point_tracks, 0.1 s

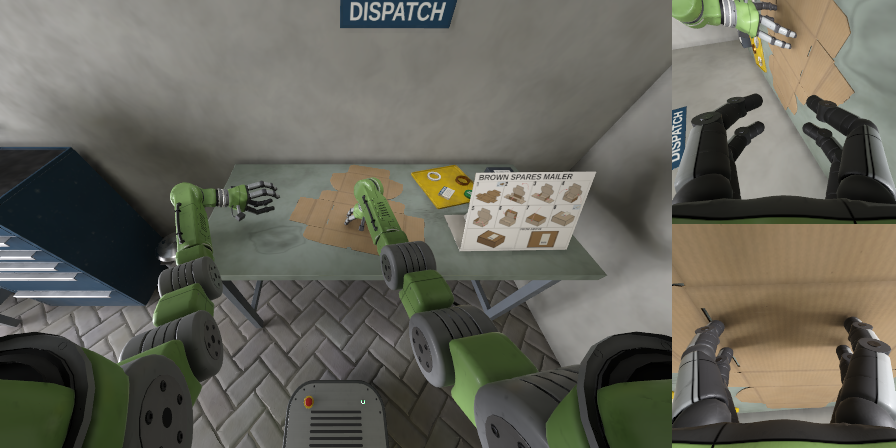R 121 -7 950, 7 40 92, -97 -19 15, 126, tips 18 -75 146, 18 75 146, -18 74 147, -18 -74 147. L -232 -92 814, 82 -5 57, -45 58 69, 48, tips 18 32 146, 18 -32 147, -18 -32 147, -18 32 147. Base. Head 0 50. Camera 744, 0 -64 -77
0: (365.1, 208.6, 0.840)
1: (380.7, 224.8, 0.939)
2: (346.7, 218.2, 0.961)
3: (0.018, -0.075, 0.146)
4: (0.018, 0.075, 0.146)
5: (-0.018, 0.074, 0.147)
6: (-0.018, -0.074, 0.147)
10: (235.9, 197.3, 0.745)
11: (269.0, 203.6, 0.838)
12: (273.6, 191.4, 0.791)
13: (0.018, 0.032, 0.146)
14: (0.018, -0.032, 0.147)
15: (-0.018, -0.032, 0.147)
16: (-0.018, 0.032, 0.147)
base: (0.000, 0.000, 0.000)
head: (0.000, 0.872)

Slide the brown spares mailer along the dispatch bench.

0: (364.2, 211.0, 0.845)
1: (380.1, 226.9, 0.943)
2: (346.2, 220.4, 0.967)
3: (0.018, -0.074, 0.147)
4: (0.018, 0.074, 0.147)
10: (236.0, 197.2, 0.746)
11: (269.0, 203.6, 0.839)
12: (273.7, 191.3, 0.792)
